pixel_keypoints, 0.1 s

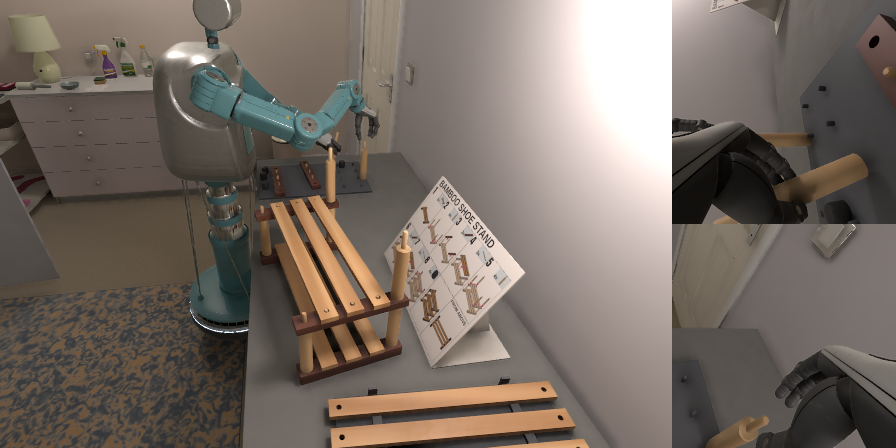R 117 -355 1560, -1 83 55, 79 -33 51, 41, tips 15 19 124, 21 75 125, 4 74 125. L -13 -312 1666, 45 39 80, -76 -31 58, 21, tips 15 -27 124, 21 -63 126, 4 -64 125. Base. Camera 767, 0 -83 -55

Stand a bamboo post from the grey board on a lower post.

R530322500t500500500i500500500m500500500 L478372500492389498497390503t501488497i500509497m500503499 B500500500
